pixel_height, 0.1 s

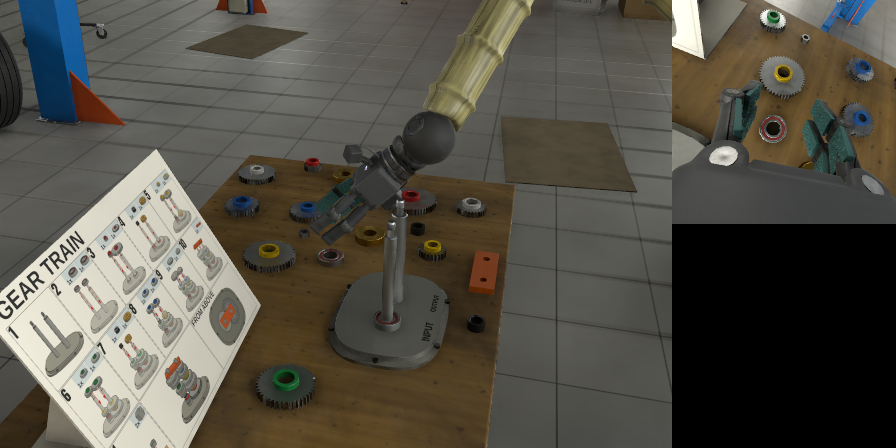R -11 606 1122, -72 69 6, 9 1 100, 66. Base. Camera 688, 0 48 88, 100 -1 0

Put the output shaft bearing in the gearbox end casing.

R327230060500500500499 B500500500
